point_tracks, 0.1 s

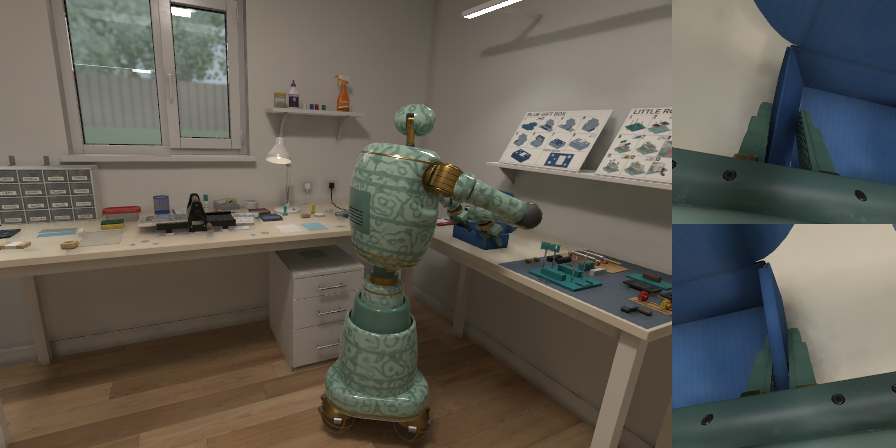R 740 88 1632, 59 69 43, 37 24 -90, 9. L 663 22 1808, 59 68 44, 38 25 -89, 25. Base. Camera 501, 4 -97 -26
0: (486.3, 224.3, 1.581)
1: (494.5, 241.4, 1.645)
2: (499.6, 243.2, 1.619)
10: (455.7, 211.0, 1.755)
11: (469.3, 228.6, 1.788)
12: (463.0, 226.2, 1.828)
base: (0.000, 0.000, 0.000)

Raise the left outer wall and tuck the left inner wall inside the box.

0: (485.6, 225.2, 1.583)
1: (494.2, 241.9, 1.647)
2: (499.0, 243.7, 1.622)
10: (454.9, 212.0, 1.761)
11: (468.3, 229.4, 1.795)
12: (462.4, 227.1, 1.833)
